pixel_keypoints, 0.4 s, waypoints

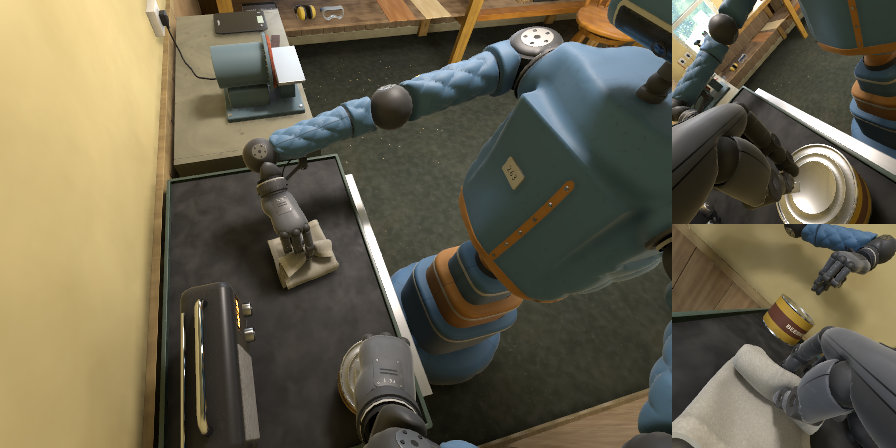R -77 58 712, 10 80 59, 44 50 -75, 0, tips 16 48 121, 26 69 124, 6 45 65, -13 42 57. L 71 222 471, -4 54 84, -10 83 -54, 0, tips 13 -42 122, 24 -50 125, 6 -44 69, -13 -41 61. Camera 670, 4 -54 -84

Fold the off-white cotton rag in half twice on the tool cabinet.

R455470500460527519469548480t500463502i501512501m500499511r500498510 L564701500t502498499i500501500m500500501r500500500
